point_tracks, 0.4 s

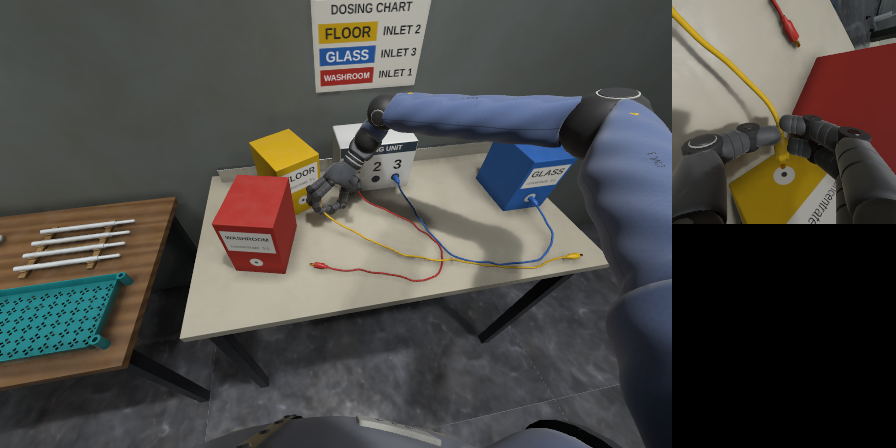R -54 -42 856, -56 76 32, -69 -21 -69, 1, tips 0 -15 158, 15 3 160, -15 14 161. Base. Head 0 48. Camera 686, 0 -66 -75
0: (339.2, 179.2, 0.817)
1: (320.4, 210.7, 0.863)
2: (315.5, 209.0, 0.848)
3: (0.000, -0.015, 0.158)
4: (0.015, 0.003, 0.160)
5: (-0.015, 0.014, 0.161)
base: (0.000, 0.000, 0.000)
head: (0.007, 0.841)

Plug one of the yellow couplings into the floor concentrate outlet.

0: (330.8, 182.6, 0.836)
1: (311.8, 212.4, 0.883)
2: (307.2, 210.8, 0.869)
3: (0.000, 0.001, 0.148)
4: (0.015, -0.010, 0.151)
5: (-0.015, -0.002, 0.152)
base: (0.000, 0.000, -0.001)
head: (0.008, 0.839)
